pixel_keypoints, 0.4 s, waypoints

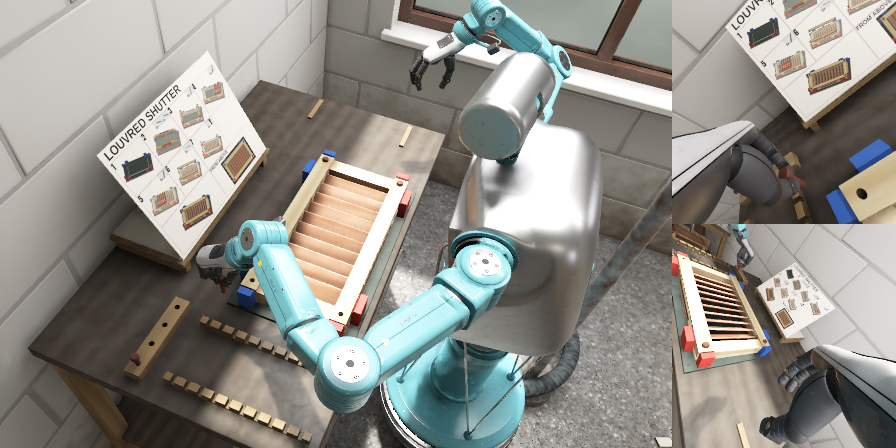R 249 -367 1393, -7 64 76, -99 6 -15, 48, tips 15 15 124, 21 78 125, 4 78 125. L -240 118 1104, -7 64 76, 97 23 -10, 0, tips 15 -34 124, 16 -54 126, 6 -44 66. Base. Camera 1040, 7 -65 -76

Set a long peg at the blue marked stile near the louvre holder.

R603229500t500499500i500500500m500500500 L410508530419564527408558529t501488497i502513495m500499497 B500500500
